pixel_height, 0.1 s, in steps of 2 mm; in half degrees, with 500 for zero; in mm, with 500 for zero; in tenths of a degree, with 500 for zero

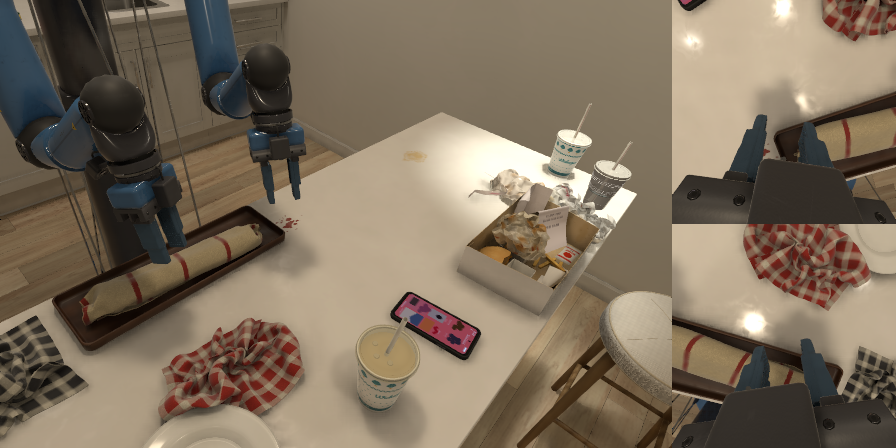R -220 476 504, 23 96 -17, -25 -11 -96, 36. L -56 473 668, 16 96 -23, -95 9 -29, 37. Base. Camera 1560, 6 63 78, 100 -9 0

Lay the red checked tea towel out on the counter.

R168246542500500500500 L283192543500500500500 B499451498
